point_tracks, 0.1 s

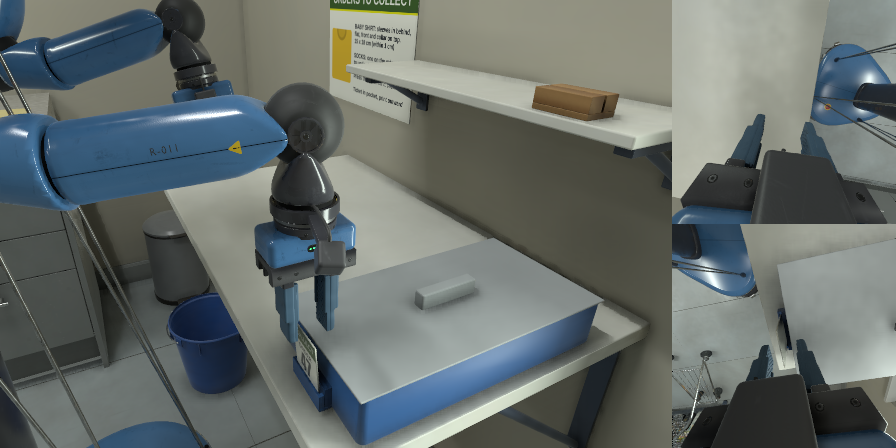R -32 110 526, -1 90 44, 88 -20 43, 34. L -197 -114 805, 21 92 32, -91 31 -29, 50. Base. Camera 1257, 1 -90 -44
0: (304.3, 224.9, 0.473)
1: (284.1, 327.1, 0.514)
2: (327.6, 313.3, 0.537)
10: (199.5, 86.6, 0.766)
11: (200.7, 162.8, 0.794)
12: (240.4, 151.8, 0.815)
base: (0.000, 0.000, 0.000)

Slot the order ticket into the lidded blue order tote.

0: (304.9, 210.8, 0.466)
1: (283.5, 316.0, 0.507)
2: (328.7, 302.3, 0.530)
10: (199.5, 86.6, 0.766)
11: (200.7, 162.7, 0.795)
12: (240.5, 151.8, 0.815)
